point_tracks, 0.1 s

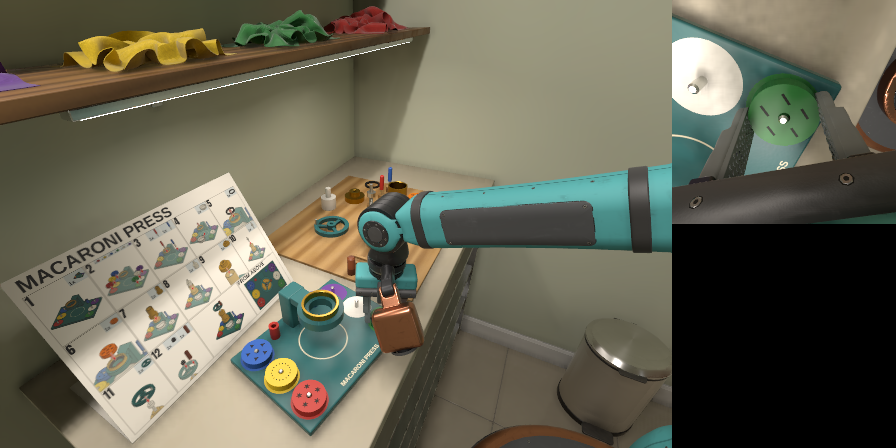R 97 187 696, 3 85 52, 100 2 -10, 54. Camera 559, -4 -85 -52
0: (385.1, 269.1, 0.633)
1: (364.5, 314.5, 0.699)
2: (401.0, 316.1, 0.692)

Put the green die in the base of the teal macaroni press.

0: (385.2, 269.0, 0.633)
1: (361.6, 314.2, 0.700)
2: (404.1, 316.0, 0.692)
